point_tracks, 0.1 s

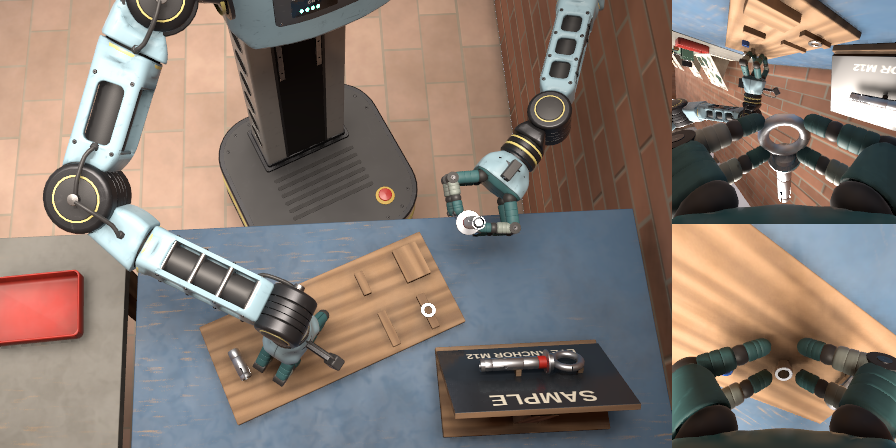R -68 195 1218, -1 33 94, -55 79 -28, 22, tips 19 -19 109, 19 19 109, -19 19 109, -19 -20 109. L 189 7 1153, -63 77 -8, 77 63 -3, 33, tips 19 25 109, 19 -24 110, -19 -21 110, -19 21 109. Base. Camera 1228, 0 -33 -94
0: (288.7, 329.5, 1.105)
1: (300.0, 333.9, 1.224)
2: (285.2, 355.5, 1.212)
3: (0.019, -0.019, 0.109)
4: (0.019, 0.019, 0.109)
5: (-0.019, 0.019, 0.109)
6: (-0.019, -0.020, 0.109)
10: (508.4, 167.1, 1.163)
11: (473.2, 238.4, 1.152)
12: (446.2, 216.4, 1.154)
13: (0.019, 0.025, 0.109)
14: (0.019, -0.024, 0.110)
15: (-0.019, -0.021, 0.110)
16: (-0.019, 0.021, 0.109)
base: (0.000, 0.000, 0.000)

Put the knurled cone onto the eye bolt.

0: (288.6, 329.5, 1.105)
1: (298.5, 335.9, 1.223)
2: (286.6, 353.3, 1.213)
3: (0.019, -0.014, 0.109)
4: (0.019, 0.014, 0.109)
5: (-0.019, 0.014, 0.109)
6: (-0.019, -0.015, 0.109)
10: (508.6, 166.9, 1.163)
11: (469.5, 235.1, 1.152)
12: (450.3, 219.4, 1.153)
13: (0.019, 0.013, 0.104)
14: (0.020, -0.006, 0.099)
15: (-0.018, -0.009, 0.104)
16: (-0.018, 0.006, 0.096)
